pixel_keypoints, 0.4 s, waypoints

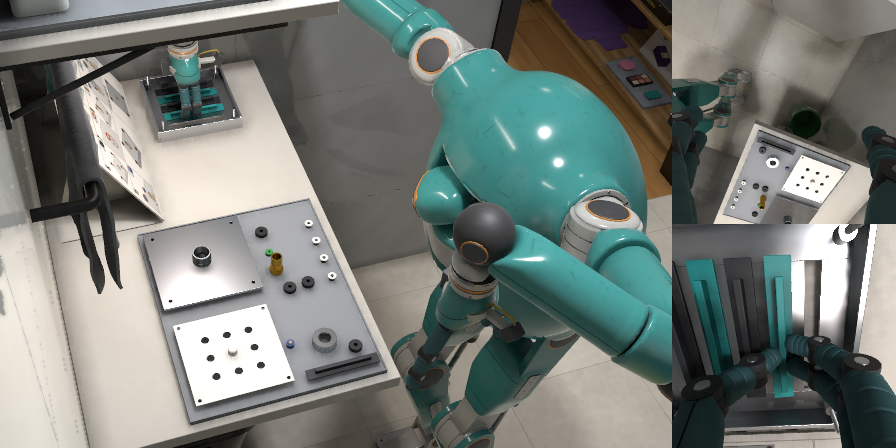R -311 -245 1995, -5 68 73, 34 70 -63, 2, tips 0 -11 145, 12 8 146, -12 10 147. L 158 169 1260, -5 67 74, -76 45 -47, 126, tips 0 75 145, 12 -74 147, -12 -74 147. Base. Camera 1350, 6 -68 -74

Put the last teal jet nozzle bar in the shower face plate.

R348257500351320501354331499t500498500i500501500m500502500 B500500500
